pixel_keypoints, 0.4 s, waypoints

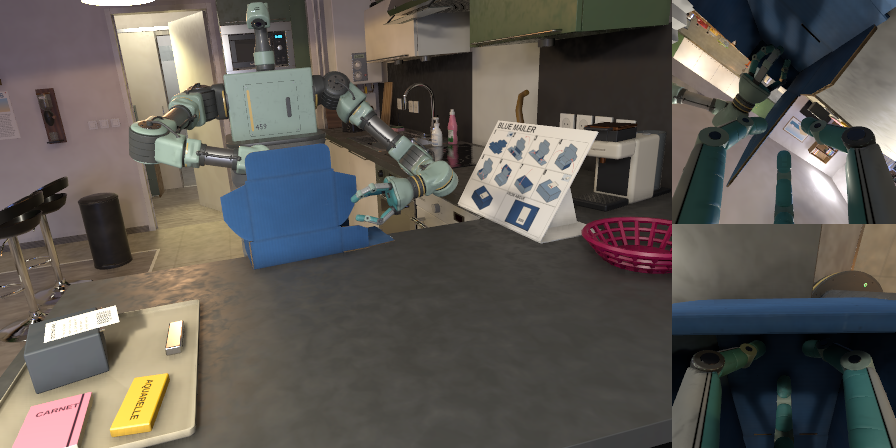R -170 68 1282, 9 95 30, 23 -31 92, 48, tips 0 -32 147, 28 16 147, -27 16 147. L 54 -47 1223, -94 31 -14, 31 95 -3, 44, tips 0 30 146, 26 -15 146, -26 -15 147. Base. Camera 451, -9 -95 -30

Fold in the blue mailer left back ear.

R431478503431548499441534505t500499500i500501501m495501501 L565457467526499466517458466t500500500i500500500m500500500 B500500500
